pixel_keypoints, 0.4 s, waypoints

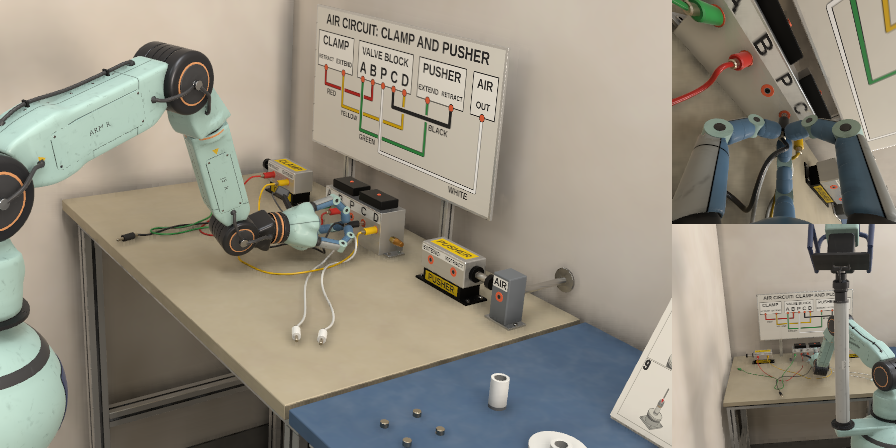R 24 0 1821, 84 -4 54, 52 -20 -83, 8, tips 0 -12 133, 9 5 132, -11 7 133. Base. Camera 671, 4 -94 -34

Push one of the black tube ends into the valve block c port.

R460503501510500499515497502t500504498i495497496m506496496 B500500500
